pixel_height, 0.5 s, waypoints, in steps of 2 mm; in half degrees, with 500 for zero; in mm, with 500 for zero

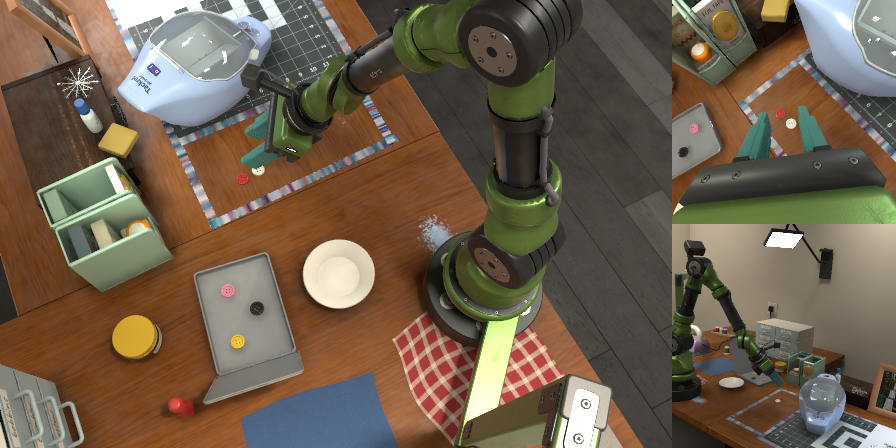R -129 808 468, -63 78 5, 6 -1 100, 40. Camera 1649, -1 92 39, 100 1 0

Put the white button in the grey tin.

R255158394499508500500
